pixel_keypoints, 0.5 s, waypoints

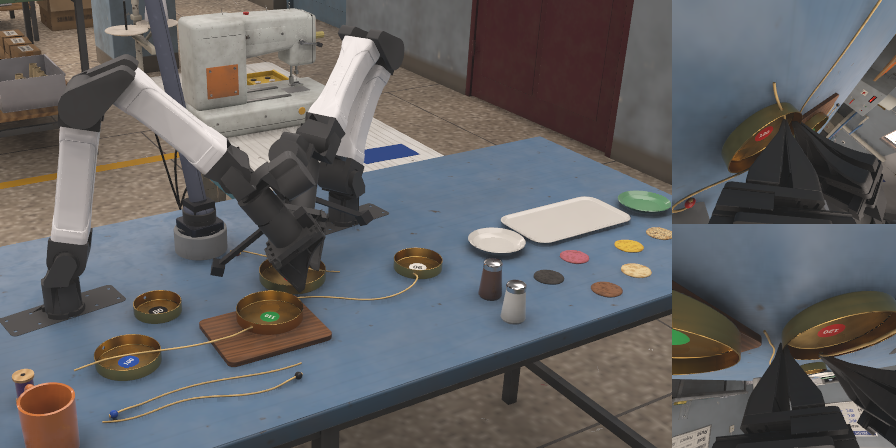R -66 107 1561, 55 68 49, -25 -42 87, 2. L -36 73 1616, -10 93 -36, 25 -32 -91, 0. Camera 782, 1 -90 -43

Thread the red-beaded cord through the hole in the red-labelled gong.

R421522500462594501460587498 L488454498483542496478550503
